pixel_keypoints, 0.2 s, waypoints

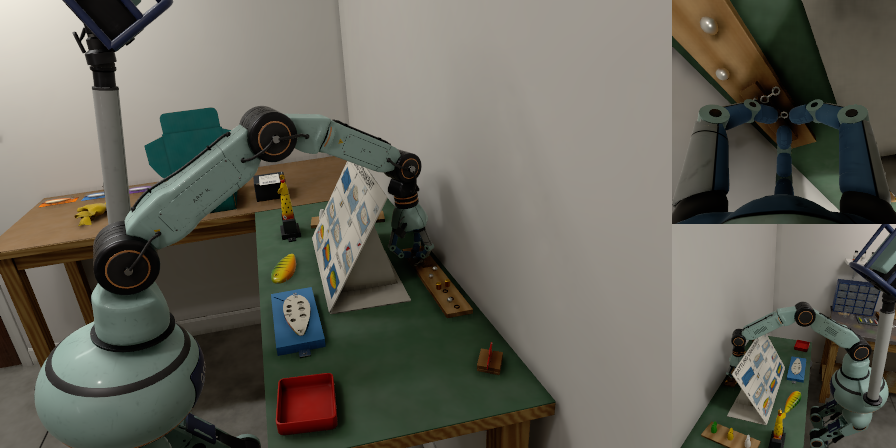R 207 83 1272, 20 89 41, -61 -21 76, 16, tips 0 -16 133, 14 8 132, -14 8 133. Base. Camera 625, -10 -91 -40

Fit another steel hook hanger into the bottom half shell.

R571488502583552500571546504t500500500i500500500m500500500
